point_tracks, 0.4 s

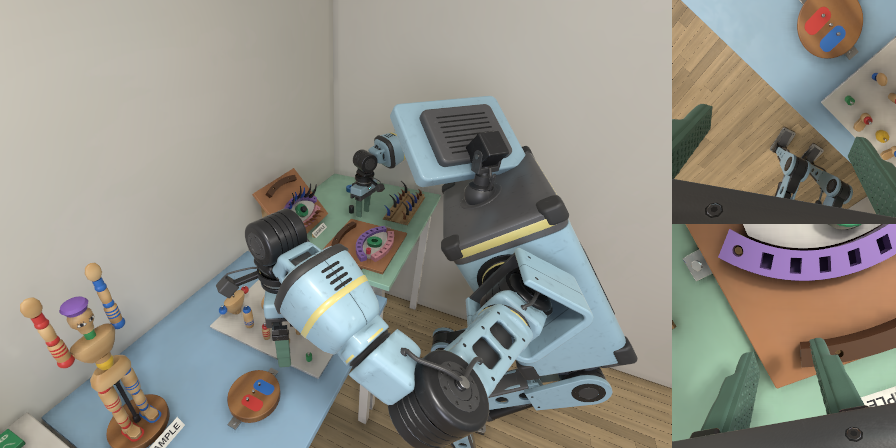R 106 -50 1351, 0 85 52, -61 42 -68, 42. L -91 196 626, -1 85 53, -9 -53 85, 110. Base. Camera 1492, -1 -85 -53
0: (363.1, 182.4, 1.289)
1: (366.2, 207.3, 1.372)
2: (357.4, 213.4, 1.330)
10: (279.7, 280.5, 0.562)
11: (286.1, 304.7, 0.681)
12: (283.4, 361.6, 0.571)
base: (0.000, 0.000, 0.000)

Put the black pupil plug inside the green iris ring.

0: (353.9, 172.7, 1.379)
1: (356.3, 196.2, 1.466)
2: (349.7, 202.3, 1.420)
10: (279.9, 280.5, 0.562)
11: (286.2, 304.8, 0.681)
12: (283.5, 361.7, 0.570)
